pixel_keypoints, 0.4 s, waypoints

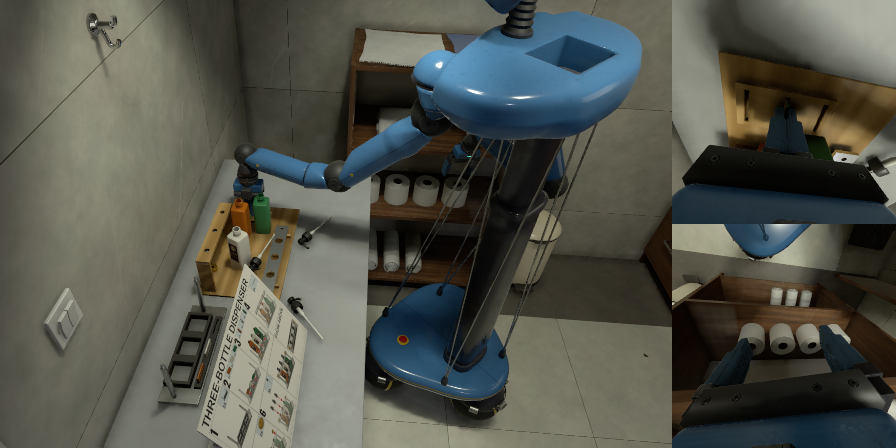R 466 -206 1899, -16 58 80, -96 7 -25, 94. L -297 -45 1710, -3 80 60, 100 7 -5, 4. Base. Camera 1979, 2 -74 -67

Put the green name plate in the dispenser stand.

R630387500 L412432496416477496412476496 B500500500
